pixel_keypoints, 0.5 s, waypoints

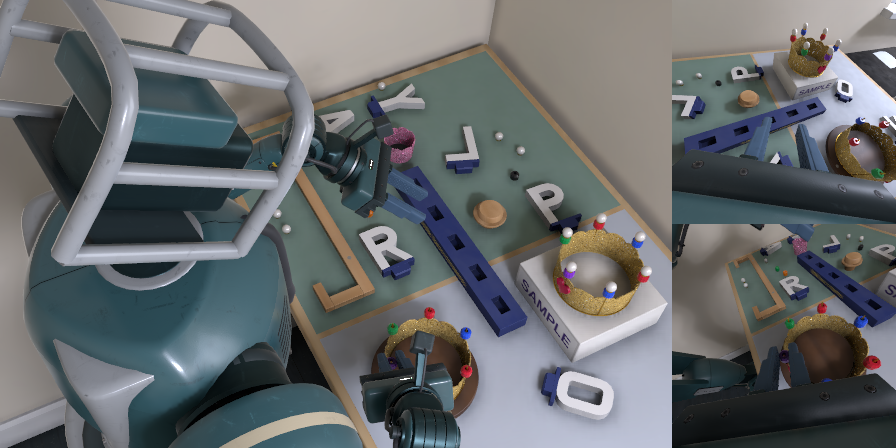R 78 191 1166, -13 -26 96, 99 -14 10, 14. L 123 -29 1276, 81 43 40, -14 80 -59, 34. Base. Camera 1145, -1 -60 -80

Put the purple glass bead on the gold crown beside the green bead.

R573766506548709506561705505
